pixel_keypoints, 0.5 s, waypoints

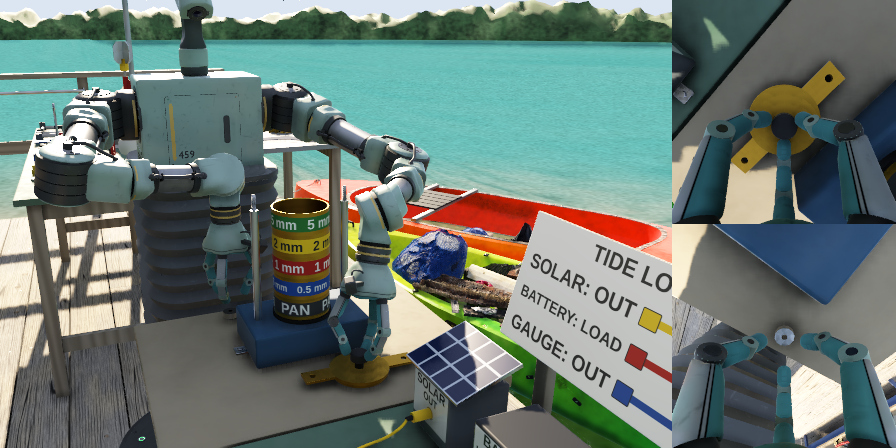R -215 135 1256, 0 95 31, -90 13 -41, 44, tips 0 -30 147, 26 15 146, -26 15 146. L 42 213 1063, -13 99 2, -98 -13 -12, 33, tips 0 23 147, 21 -12 147, -22 -13 147. Base. Camera 579, 0 -95 -31

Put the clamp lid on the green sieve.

R391514500410593501377602499t500500499i500500500m500500500 L532586501515687503531690500t500466478i461523468m539523470 B500500500
